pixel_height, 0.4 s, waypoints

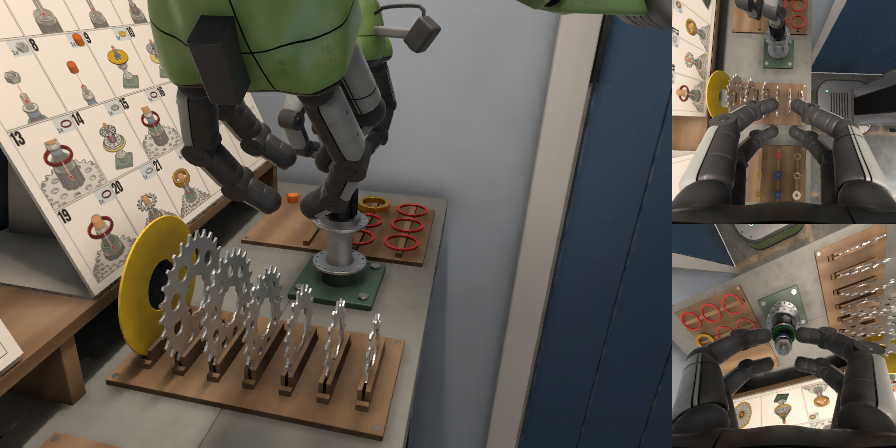R 8 160 520, 0 100 1, -55 0 -84, 22, tips 18 -19 131, 18 19 131, -18 19 131, -18 -20 131. L -23 110 321, 13 85 51, 97 0 -24, 12, tips 18 14 147, 18 -14 146, -18 -14 146, -18 14 146. Base. Camera 300, 1 41 91, 100 -2 0

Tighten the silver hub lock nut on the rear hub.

R332158140500387500501t500501499i500499500m500500500r500500500 L296173190t500500500i500500500m500500500r500500500 B500500500
